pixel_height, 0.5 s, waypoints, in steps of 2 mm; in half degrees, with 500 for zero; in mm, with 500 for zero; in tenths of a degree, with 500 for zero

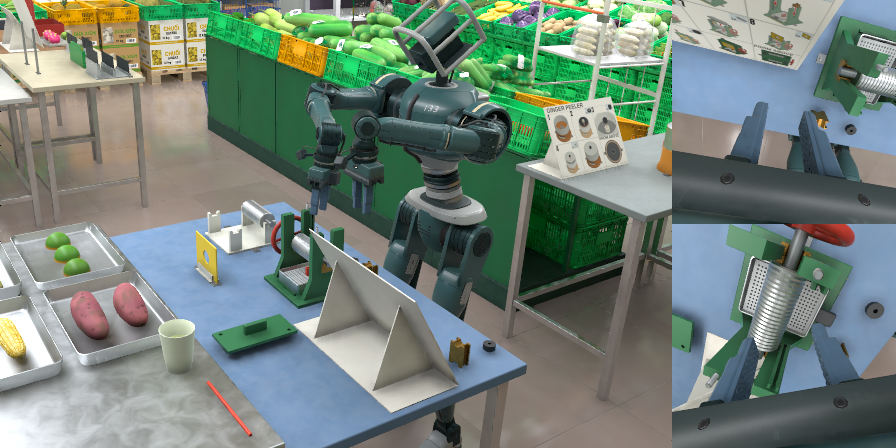R -24 783 1905, -12 99 -10, 39 14 91, 52. L 87 698 1719, 1 100 0, -55 1 84, 31. Base. Camera 1861, 1 40 92, 100 -3 0

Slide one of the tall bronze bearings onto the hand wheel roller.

R327215527509438500500 L361205582500500500500 B500500500
